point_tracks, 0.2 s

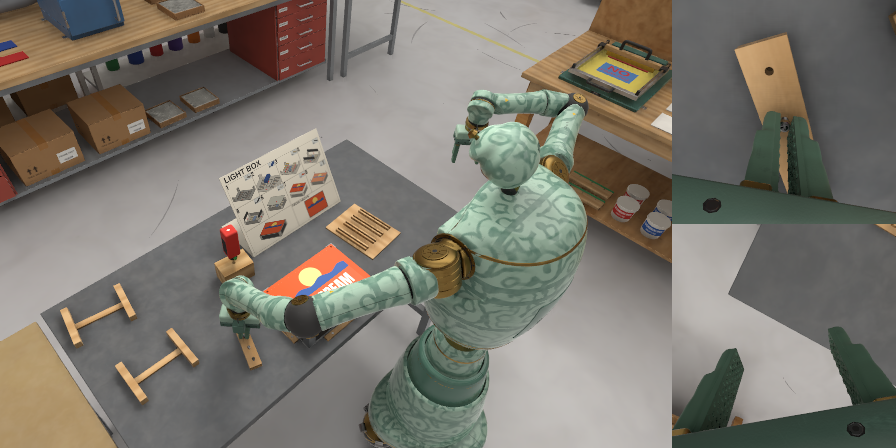R 430 -215 1592, -5 69 72, -100 -6 -1, 66. L -271 325 1415, -5 70 72, 100 6 1, 8. Base. Camera 1305, 5 -68 -73
0: (473.9, 128.2, 1.505)
1: (477.4, 159.0, 1.593)
2: (451.5, 157.4, 1.591)
10: (239.3, 310.2, 1.329)
11: (247.8, 333.5, 1.415)
12: (238.3, 332.9, 1.415)
base: (0.000, 0.000, 0.000)

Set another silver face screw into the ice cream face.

0: (473.9, 128.2, 1.505)
1: (477.4, 159.0, 1.593)
2: (451.5, 157.4, 1.592)
10: (238.6, 305.4, 1.313)
11: (245.8, 329.1, 1.399)
12: (239.0, 328.7, 1.399)
base: (0.000, 0.000, -0.001)
